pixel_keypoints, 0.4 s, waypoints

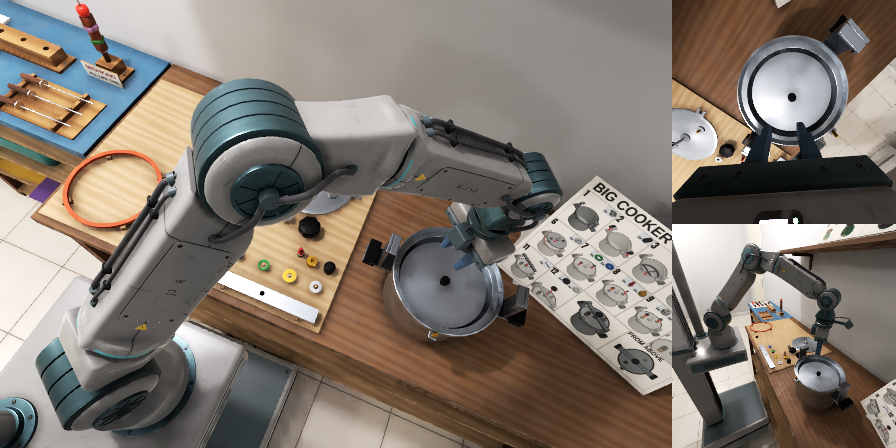R 216 53 674, -12 46 88, 37 84 -39, 35. Base. Camera 1626, 11 -45 -88

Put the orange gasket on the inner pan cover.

R545457558523492544539521554 B500500500
